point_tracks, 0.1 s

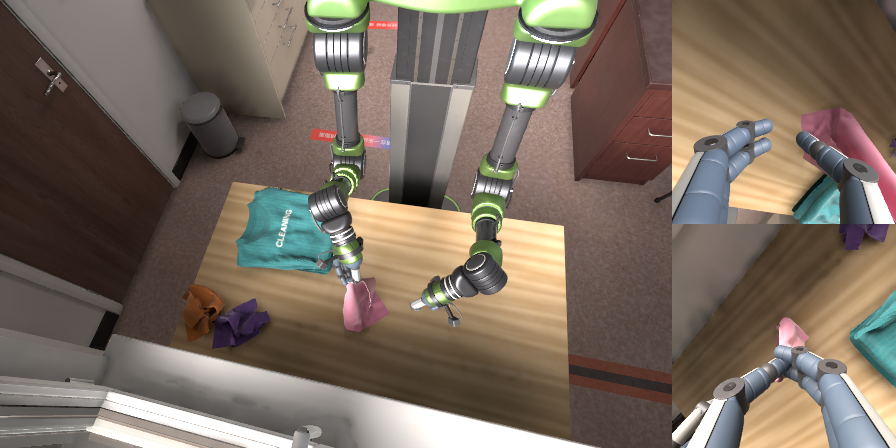R 33 147 1024, 4 70 71, -59 -56 58, 0, tips 0 -1 143, 12 -1 145, -12 4 147. L 248 224 1059, -11 44 89, -96 20 -21, 25, tips 0 22 145, 12 -20 147, -12 -21 147. Base. Camera 2022, -11 -44 -89
0: (346.3, 248.7, 0.938)
1: (349.5, 280.3, 1.018)
2: (344.9, 275.5, 1.030)
3: (0.000, -0.001, 0.143)
4: (0.012, -0.001, 0.145)
5: (-0.012, 0.004, 0.147)
10: (440.2, 292.2, 0.952)
11: (417.4, 306.1, 1.054)
12: (432.3, 302.1, 1.064)
13: (0.000, 0.022, 0.145)
14: (0.012, -0.020, 0.147)
15: (-0.012, -0.021, 0.147)
base: (0.000, 0.000, 0.000)

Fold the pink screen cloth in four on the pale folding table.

0: (347.6, 238.5, 0.927)
1: (349.8, 272.8, 1.004)
2: (345.4, 268.0, 1.016)
3: (0.000, 0.025, 0.126)
4: (0.012, -0.021, 0.132)
5: (-0.012, -0.020, 0.132)
10: (447.4, 288.5, 0.957)
11: (421.0, 301.6, 1.058)
12: (434.2, 295.7, 1.072)
13: (0.000, 0.022, 0.146)
15: (-0.012, -0.020, 0.147)
